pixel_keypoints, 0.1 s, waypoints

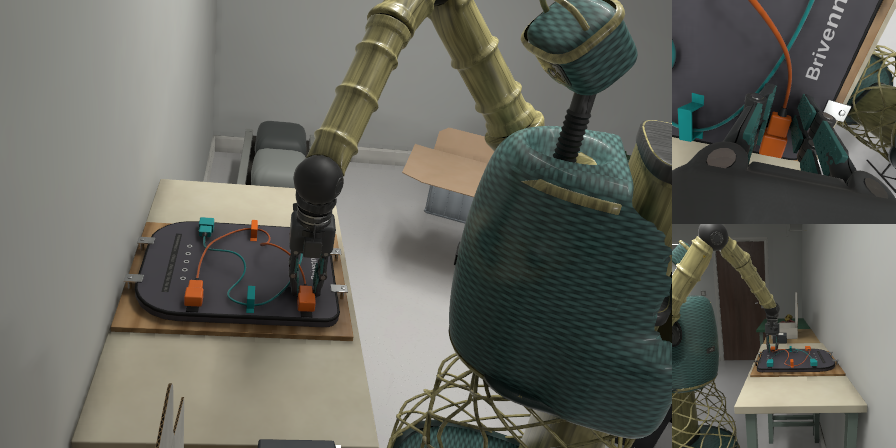R -58 111 1271, -12 82 56, 99 6 12, 31. Camera 781, 12 -87 -49

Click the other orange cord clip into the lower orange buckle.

R476500496455573496485575497
